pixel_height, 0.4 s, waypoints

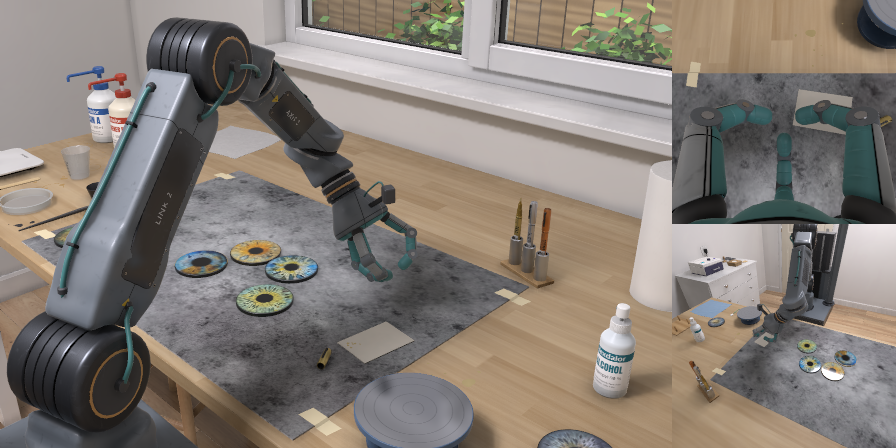R 84 580 1045, 50 77 -39, -86 38 -34, 30, tips 0 -23 132, 20 11 133, -20 12 133. Camera 665, -1 42 91, 100 1 0

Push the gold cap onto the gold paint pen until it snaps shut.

R346302077539536529499t500500500i499500500m500500500
